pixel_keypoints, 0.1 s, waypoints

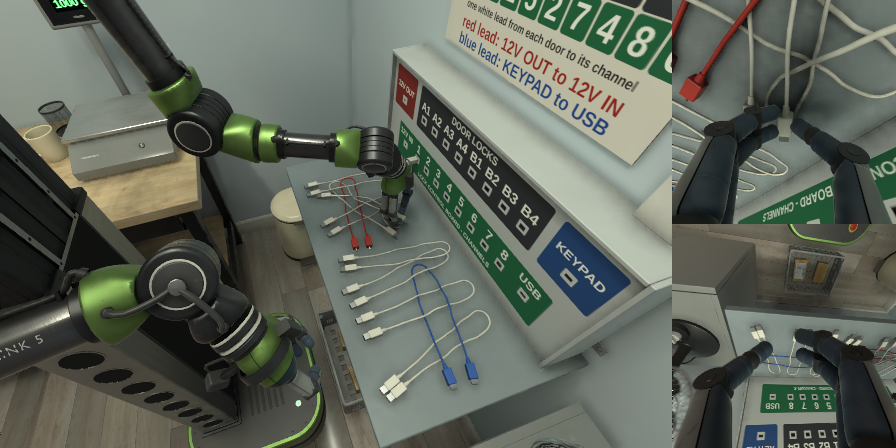R -43 201 476, 37 45 82, -50 -65 58, 23, tips 0 -21 146, 12 20 147, -12 20 147. L 161 -25 823, 16 73 66, 65 -58 49, 10, tips 0 15 145, 12 -13 147, -12 -12 146. Base. Camera 657, -5 -64 -76

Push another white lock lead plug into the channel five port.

R426684499478720497463678502t500500500i500500500m500500500 L559427502563481500559488506t500482492i500514493m500513494 B500500500
